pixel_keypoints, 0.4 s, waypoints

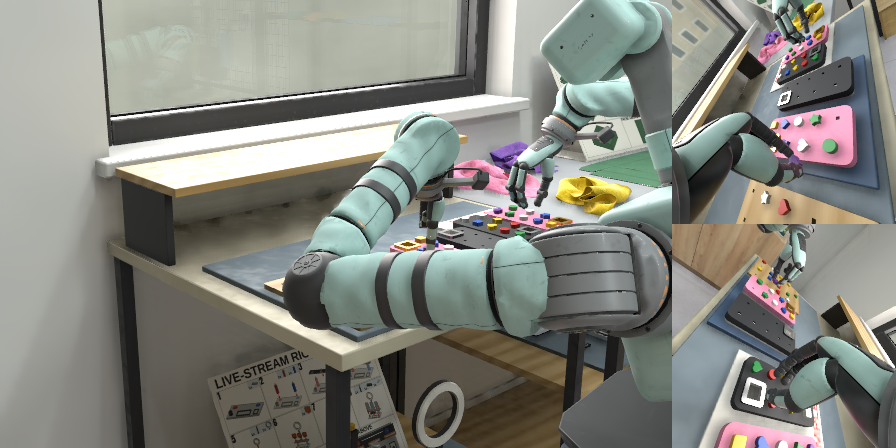R 340 -40 1544, -2 96 27, -95 7 -32, 15, tips 12 25 104, 18 53 105, 3 53 106. L 143 29 1348, 0 96 29, -7 29 -95, 6, tips 13 -26 105, 14 -50 106, 5 -38 54. Base. Camera 479, 0 -96 -28

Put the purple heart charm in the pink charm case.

R697363500702463500682465499t500500500i500499500m500500500 L639414510636530511636524507t501491498i500509497m500500500 B500499500
